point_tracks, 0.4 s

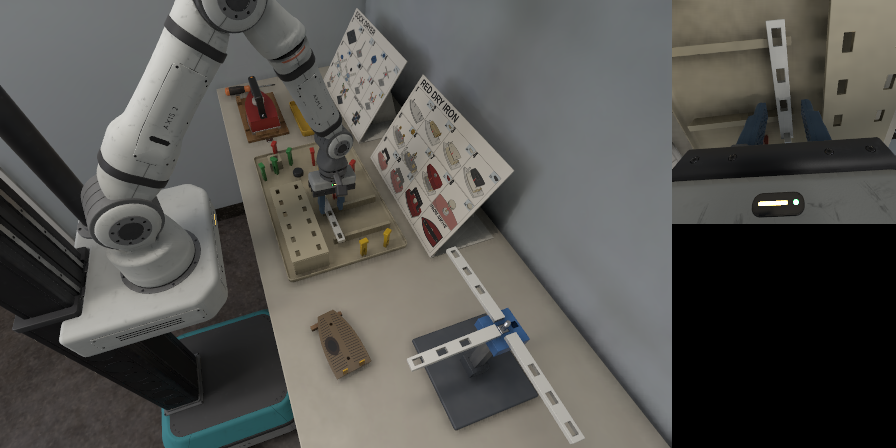R -14 -47 979, -4 64 77, -95 22 -24, 40. Base. Camera 811, -4 -62 -78
0: (331.3, 172.6, 0.887)
1: (340.4, 203.4, 0.986)
2: (319.4, 208.1, 0.972)
base: (0.000, 0.000, 0.000)

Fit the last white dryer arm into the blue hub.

0: (353.4, 174.4, 0.913)
1: (343.6, 208.3, 1.003)
2: (324.8, 207.0, 0.972)
